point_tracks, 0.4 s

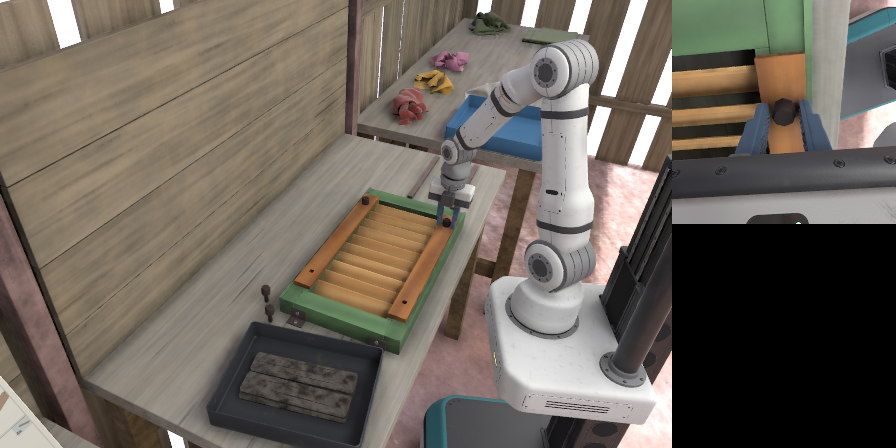R 305 -5 1489, -2 81 58, 90 26 -34, 29. Base. Camera 1733, 2 -81 -58
0: (451.8, 183.8, 1.420)
1: (437.1, 218.7, 1.498)
2: (454.2, 223.3, 1.481)
base: (0.000, 0.000, 0.000)

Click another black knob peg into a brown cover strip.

0: (450.8, 177.0, 1.405)
1: (434.2, 212.2, 1.485)
2: (455.4, 217.8, 1.464)
